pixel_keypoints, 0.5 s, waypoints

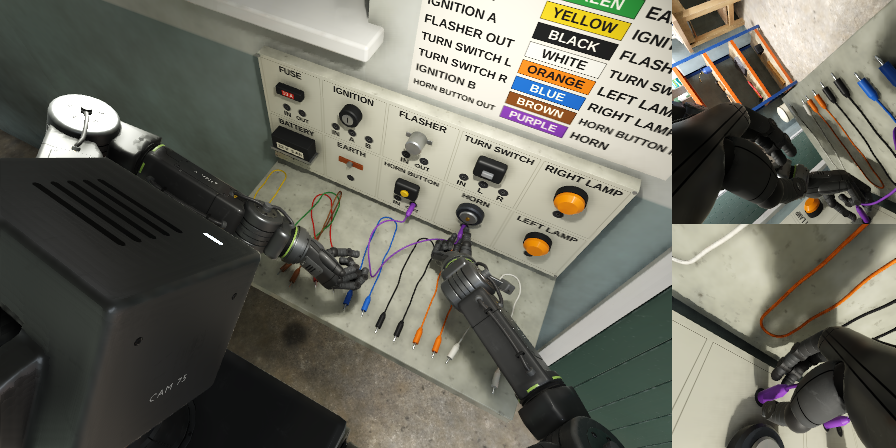R 264 25 922, 34 -77 55, -32 46 83, 20, tips 13 23 104, 20 56 105, 6 56 105, -8 35 53, -18 34 47. L 39 72 794, 82 -14 56, -32 -91 24, 21, tips 13 -22 105, 20 -56 105, 5 -56 106, -8 -34 55, -18 -33 49. Base. Camera 868, -1 -54 -84

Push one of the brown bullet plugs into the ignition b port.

R594603401616545448596557442t500499500i500500500m500501500r500499503l500499503 L456571522492545559502564556t500500499i500500500m500500500r500500500l500500500 B500500500
